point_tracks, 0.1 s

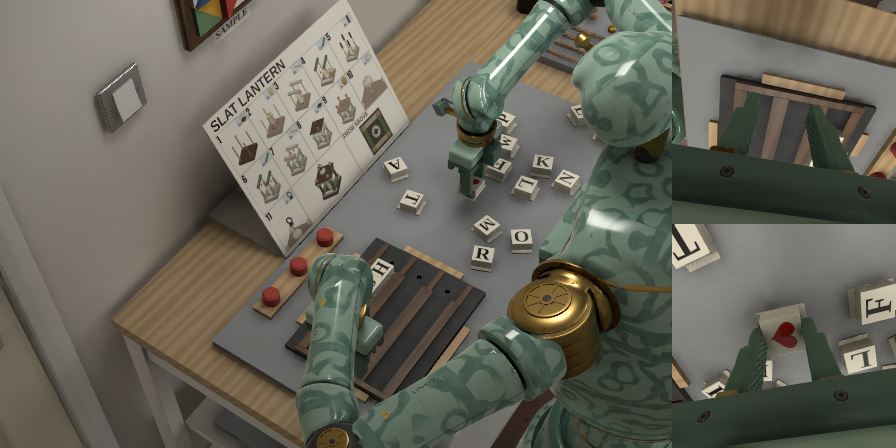R 252 -79 1859, 6 64 77, 57 -65 50, 33. L 17 214 1567, 5 64 77, -81 -42 41, 44. Base. Camera 1457, -5 -64 -76
0: (474.8, 134.5, 1.767)
1: (464.2, 189.4, 1.846)
2: (478.6, 171.3, 1.873)
10: (342.5, 317.0, 1.475)
11: (329.6, 351.0, 1.580)
12: (362.9, 370.6, 1.554)
base: (0.000, 0.000, 0.000)

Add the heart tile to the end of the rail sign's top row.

0: (458.7, 145.7, 1.748)
1: (454.8, 195.4, 1.835)
2: (457.1, 187.4, 1.847)
10: (342.2, 317.1, 1.475)
11: (329.4, 351.1, 1.580)
12: (362.7, 370.7, 1.555)
